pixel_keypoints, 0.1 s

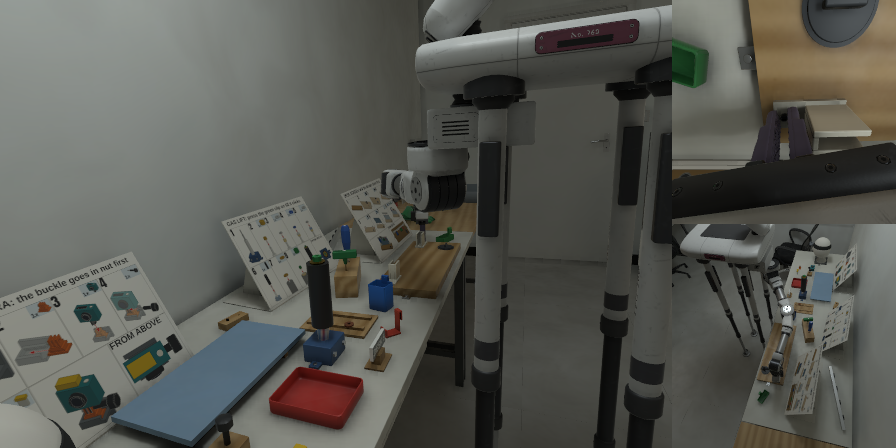R 353 59 1714, 7 97 23, -22 24 -95, 11. Base. Camera 517, -7 -97 -23

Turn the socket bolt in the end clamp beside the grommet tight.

R584477500583518500587522500
